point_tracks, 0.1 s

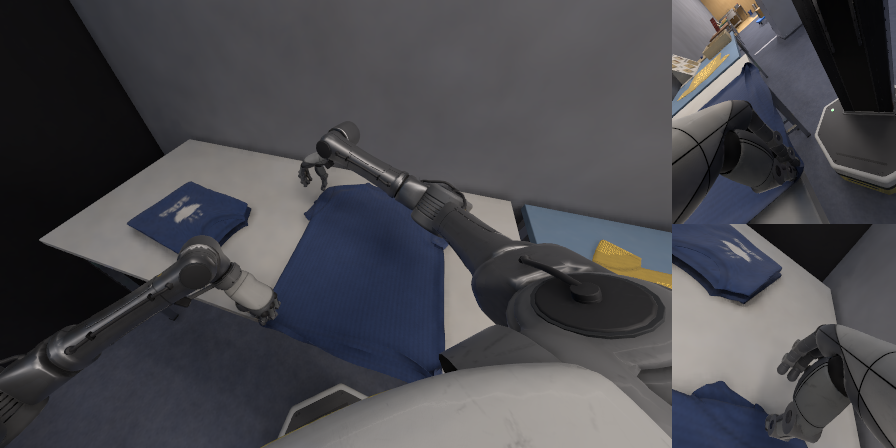R -80 -143 856, 0 67 74, -89 -34 31, 51, tips 13 17 134, 25 85 135, 6 85 135, -11 84 132. L -189 243 607, 1 67 75, -93 -26 24, 0, tips 18 -45 134, 27 -54 136, 8 -50 135, -11 -52 132. Base. Head -22 48. Camera 642, 0 -67 -74
0: (310.8, 155.3, 0.767)
1: (321.8, 186.9, 0.845)
2: (305.1, 181.4, 0.867)
3: (0.013, 0.017, 0.134)
4: (0.025, 0.085, 0.135)
5: (0.006, 0.085, 0.135)
6: (-0.011, 0.084, 0.132)
10: (250.0, 296.3, 0.518)
11: (259.5, 314.7, 0.610)
12: (266.1, 317.5, 0.605)
13: (0.018, -0.045, 0.134)
14: (0.027, -0.054, 0.136)
15: (0.008, -0.050, 0.135)
16: (-0.011, -0.052, 0.132)
base: (0.000, 0.000, 0.000)
head: (-0.382, 0.837)

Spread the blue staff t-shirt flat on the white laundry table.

0: (314.9, 156.1, 0.789)
1: (324.7, 186.4, 0.869)
2: (309.5, 181.7, 0.888)
3: (0.013, 0.018, 0.134)
4: (0.025, 0.084, 0.135)
5: (0.006, 0.085, 0.136)
10: (250.0, 296.3, 0.518)
11: (259.5, 314.7, 0.610)
12: (266.1, 317.4, 0.605)
13: (0.023, -0.084, 0.113)
14: (0.018, -0.031, 0.124)
15: (0.006, -0.040, 0.128)
head: (-0.380, 0.836)
